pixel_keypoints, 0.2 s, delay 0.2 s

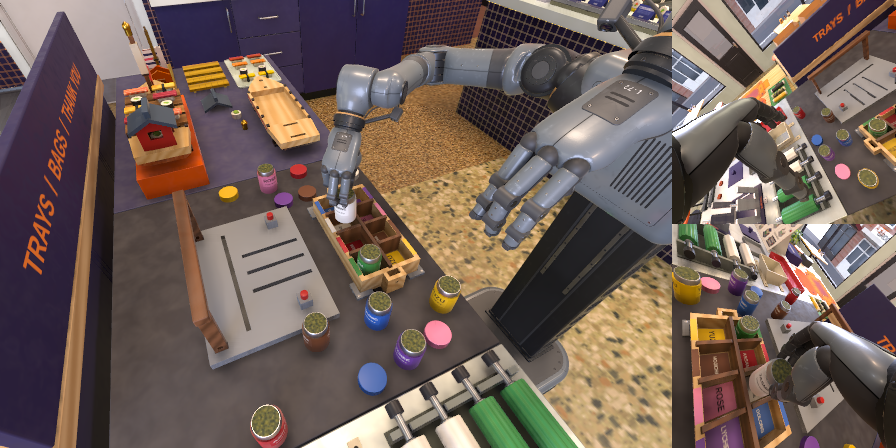R 19 -68 724, -1 69 73, -36 68 -64, 37, tips 16 18 124, 26 72 125, 6 72 125, -14 42 57. L 213 -26 362, -1 68 73, 91 -31 30, 96, tips 17 13 122, 29 -106 123, 6 -107 125, -18 -107 121. Base. Camera 620, 1 -69 -73

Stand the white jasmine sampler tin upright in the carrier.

R511391517511451508504468521t503528493i499487497m500485495r500500500 L753306500 B500500500
